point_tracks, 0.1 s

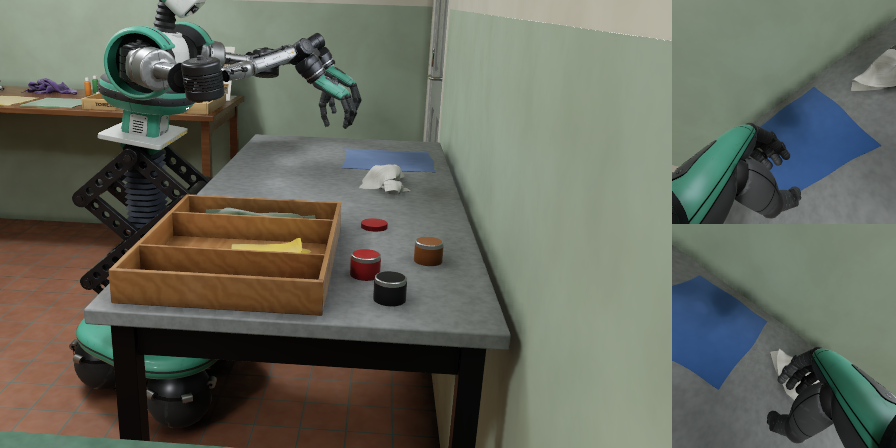R 1 -287 1920, -2 93 36, 100 5 -8, 38, tips 15 20 124, 21 73 125, 4 73 125, -13 74 122, -28 75 109. L 21 -362 2147, -4 97 26, -100 -6 7, 38, tips 15 -20 125, 21 -73 126, 4 -73 126, -12 -74 122, -27 -76 109. Base. Camera 1325, 3 -95 -32
0: (336.3, 78.8, 1.877)
1: (325.3, 121.1, 1.923)
2: (345.7, 121.9, 1.918)
3: (0.015, 0.020, 0.124)
4: (0.021, 0.073, 0.125)
5: (0.004, 0.073, 0.125)
6: (-0.013, 0.074, 0.122)
7: (-0.028, 0.075, 0.109)
10: (343.4, 69.8, 2.117)
11: (332.6, 108.2, 2.149)
12: (350.9, 109.1, 2.145)
13: (0.015, -0.020, 0.125)
14: (0.021, -0.073, 0.126)
15: (0.004, -0.073, 0.126)
16: (-0.012, -0.074, 0.122)
17: (-0.027, -0.076, 0.109)
base: (0.000, 0.000, 0.000)

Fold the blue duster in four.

0: (336.3, 79.0, 1.874)
1: (325.3, 121.4, 1.921)
2: (345.6, 122.2, 1.916)
7: (-0.027, 0.076, 0.109)
10: (343.4, 69.9, 2.114)
11: (332.6, 108.2, 2.147)
12: (350.9, 109.1, 2.143)
14: (0.021, -0.073, 0.125)
16: (-0.012, -0.073, 0.122)
base: (0.001, 0.033, 0.000)
